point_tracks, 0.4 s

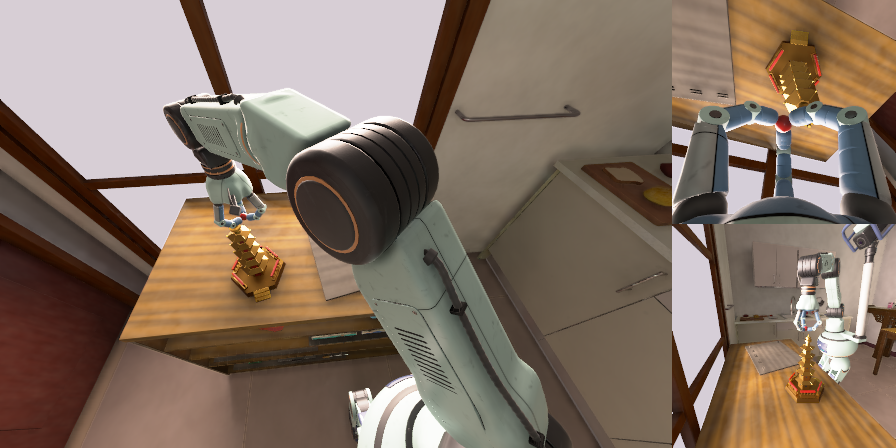R -234 -13 575, 0 64 77, -100 -5 5, 15, tips 0 -16 132, 13 8 132, -13 7 133. Base. Head -6 50. Camera 715, 0 -64 -77
0: (226.2, 181.3, 0.483)
1: (250.3, 218.4, 0.574)
2: (237.0, 217.7, 0.576)
3: (0.000, -0.016, 0.132)
4: (0.013, 0.008, 0.132)
5: (-0.013, 0.007, 0.133)
base: (0.000, 0.000, 0.000)
head: (-0.106, 0.872)

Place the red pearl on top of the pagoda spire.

0: (207.5, 180.7, 0.475)
1: (231.9, 218.3, 0.566)
2: (224.1, 217.9, 0.567)
3: (0.000, -0.013, 0.131)
4: (0.010, 0.005, 0.129)
5: (-0.011, 0.006, 0.131)
